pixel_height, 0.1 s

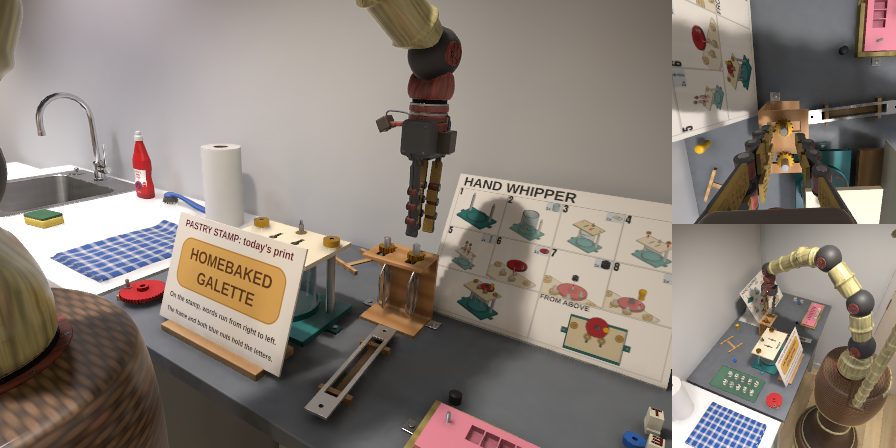R 150 242 720, -1 100 0, -57 -1 -82, 29. Base. Camera 448, 1 33 95, 100 -3 0

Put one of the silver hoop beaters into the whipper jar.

R416223203500501500500 B500500500
